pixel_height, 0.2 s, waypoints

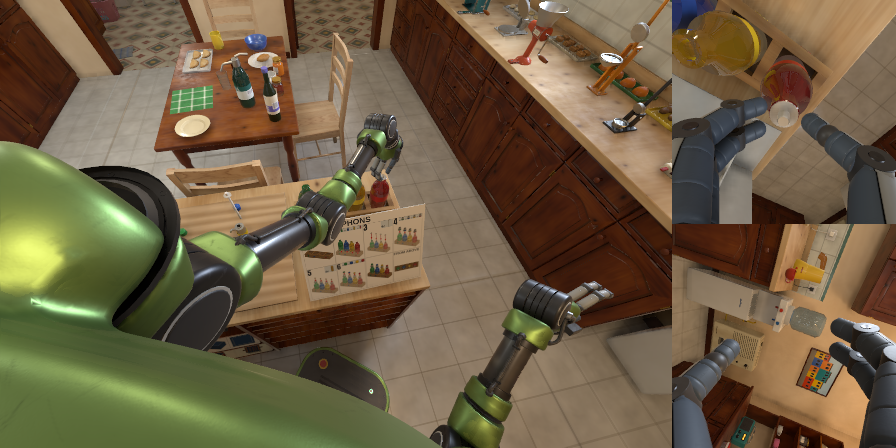R 605 634 164, 94 24 25, 12 -90 41, 80, tips 0 -49 146, 12 48 147, -12 48 147. L 174 710 663, -3 100 -3, 78 5 62, 30, tips 0 24 146, 12 -23 146, -12 -23 147. Base. Camera 934, 0 85 53, 100 0 0

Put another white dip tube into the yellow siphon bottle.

R586304300500500500501t500501500i500501500m500501500 L377168251501500501501t500500500i500500500m500500500 B500500500
